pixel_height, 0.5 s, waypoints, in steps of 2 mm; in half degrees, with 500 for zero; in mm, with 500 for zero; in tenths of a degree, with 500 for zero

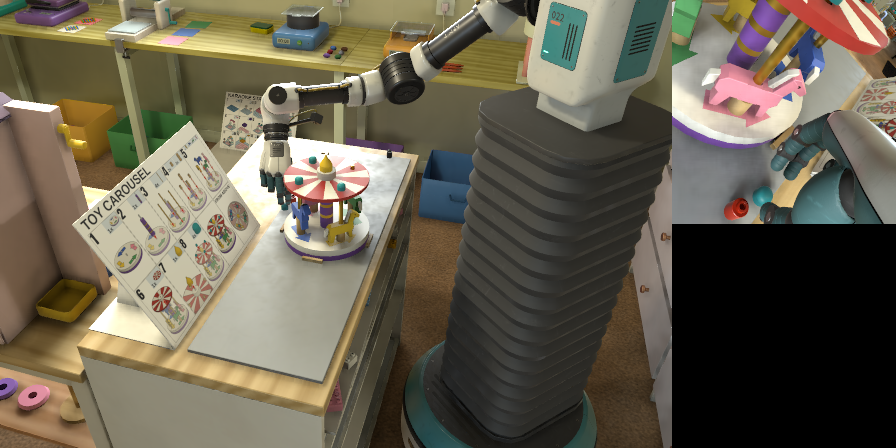R -128 803 1251, 0 100 -4, 5 -4 -100, 28, tips 15 25 125, 24 68 125, 6 68 125, -10 40 66, -21 39 59. Base. Camera 1652, 0 58 81, 100 0 0

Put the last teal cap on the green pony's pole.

R284203411500500500501t500500500i500500500m500500500r500500500l500500500
